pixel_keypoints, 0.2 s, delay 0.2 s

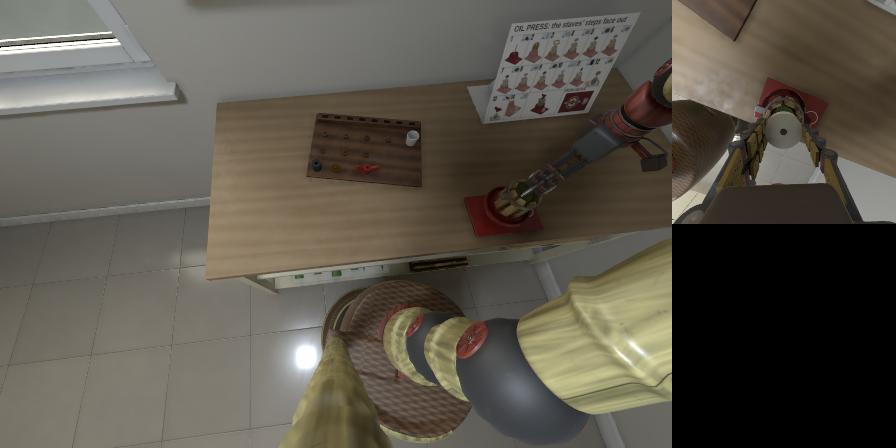R 521 -113 630, 0 36 93, 85 -49 19, 56. Base. Camera 779, 0 -36 -93

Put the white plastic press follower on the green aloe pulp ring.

R753386506699441507718422504 B500500500
